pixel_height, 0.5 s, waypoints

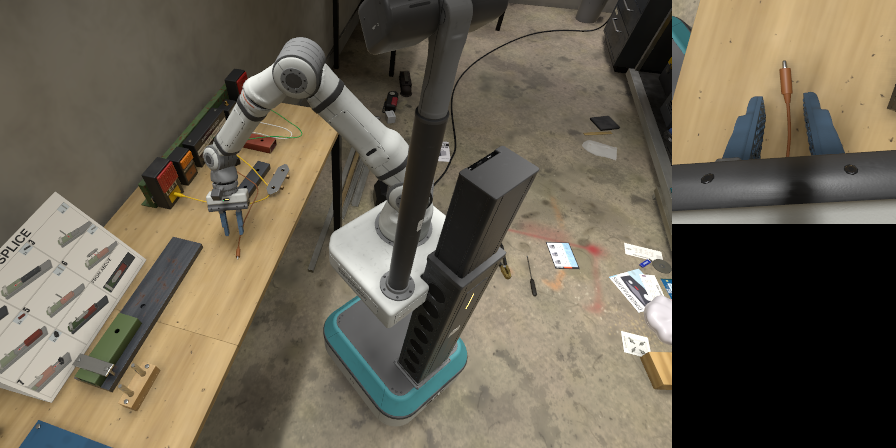R -315 906 721, 5 89 -45, -100 0 -10, 30. Base. Camera 985, -1 77 63, 100 2 0

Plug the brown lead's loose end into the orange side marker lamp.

R237248016500499500500 B500500500
